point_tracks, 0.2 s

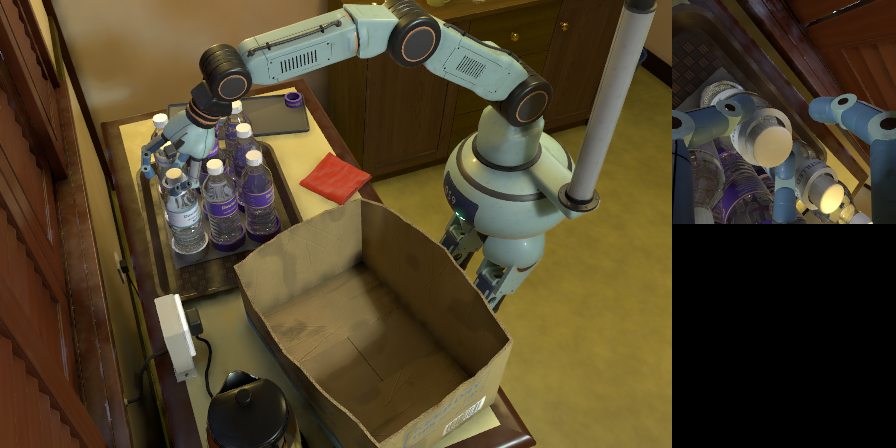R -322 -89 1186, -54 66 52, -59 -74 32, 48, tips 0 -33 147, 26 15 145, -28 18 146. Base. Camera 1021, 0 -69 -73
0: (192.3, 129.5, 1.123)
1: (175.0, 188.9, 1.175)
2: (157.0, 163.4, 1.197)
3: (0.000, -0.033, 0.147)
4: (0.026, 0.015, 0.145)
5: (-0.028, 0.018, 0.146)
base: (0.000, 0.000, 0.000)

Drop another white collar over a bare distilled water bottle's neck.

0: (192.3, 129.4, 1.123)
1: (175.1, 188.9, 1.175)
2: (157.0, 163.3, 1.197)
3: (0.000, -0.034, 0.147)
4: (0.027, 0.016, 0.145)
5: (-0.029, 0.018, 0.146)
